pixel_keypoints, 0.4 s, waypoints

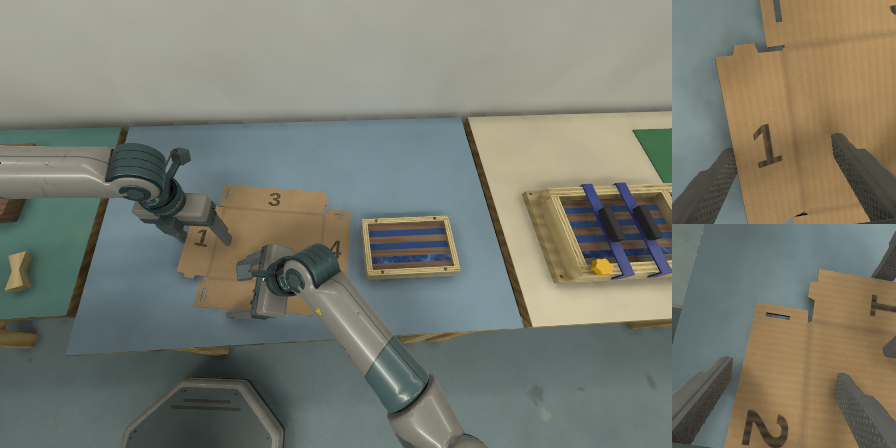R -211 142 676, -67 26 70, 7 -91 41, 99. L -298 32 707, 1 43 90, 100 5 -4, 92. Base. Camera 696, 2 -42 -91

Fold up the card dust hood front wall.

R431584516397641507409557517 L357474448405513455358511458 B500500500
